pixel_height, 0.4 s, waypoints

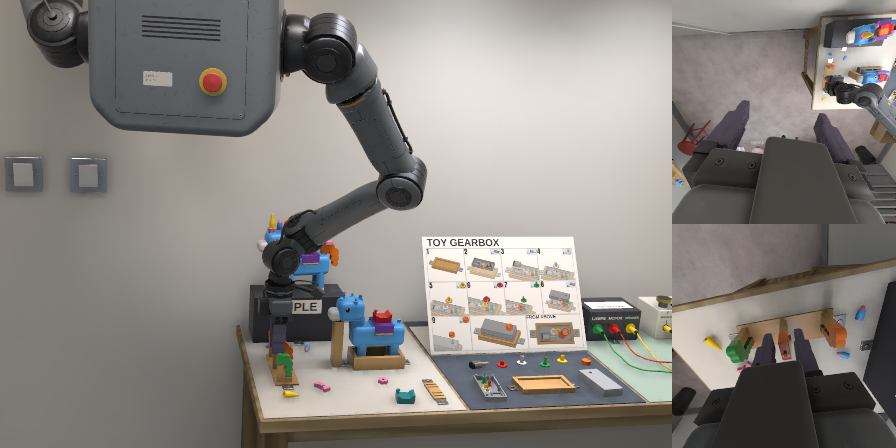R -91 775 1865, 0 100 0, -19 0 98, 29. L -356 247 1919, 0 100 0, 100 0 -3, 94. Base. Camera 838, 1 25 97, 100 -6 0

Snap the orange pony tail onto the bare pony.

R276344063500500500471 B500500500
